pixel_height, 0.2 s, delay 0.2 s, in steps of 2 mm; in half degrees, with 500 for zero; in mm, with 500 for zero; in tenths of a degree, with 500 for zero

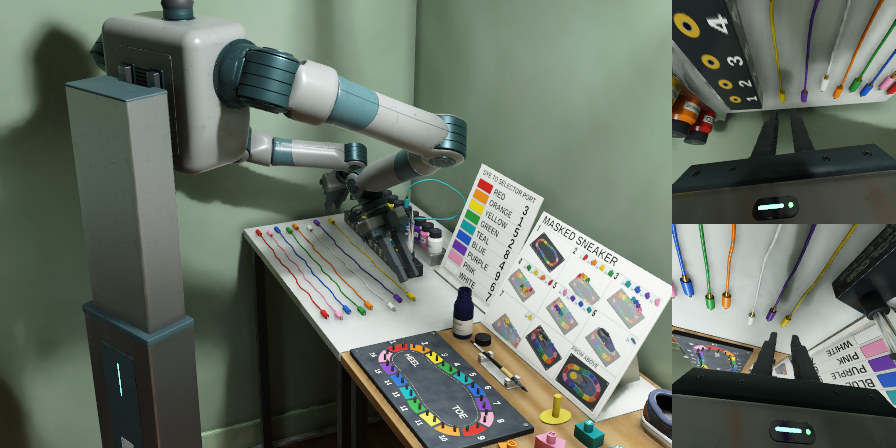R 174 929 1869, 42 79 -44, 76 -4 65, 26. L -15 927 2343, -24 77 59, -90 4 -42, 21. Base. Camera 1813, 0 39 92, 100 1 0

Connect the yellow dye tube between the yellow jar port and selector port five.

R407281433494497500500 L332209434501503506500 B500500500
